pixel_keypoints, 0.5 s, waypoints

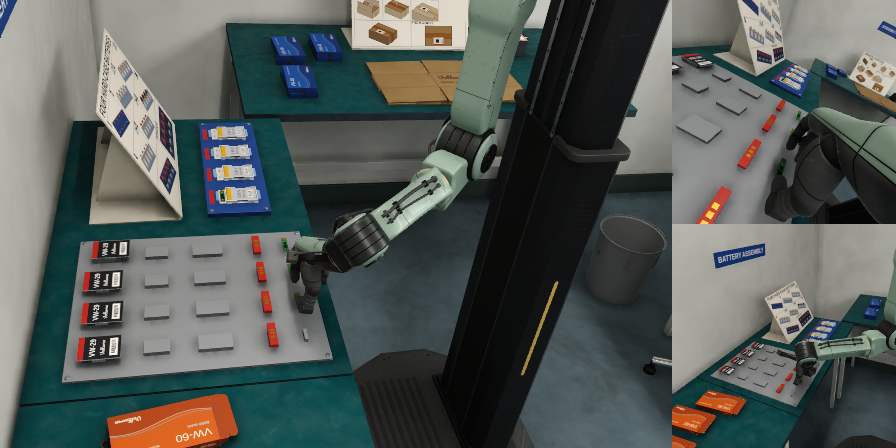R -72 131 1309, -30 79 54, -20 -60 77, 29, tips 22 23 129, 22 90 131, 8 52 89, -13 48 80. Base. Camera 911, 9 -80 -59

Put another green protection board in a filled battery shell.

R482540509463627505459597508t500500500i500500500m500500500r500500499 B500500501
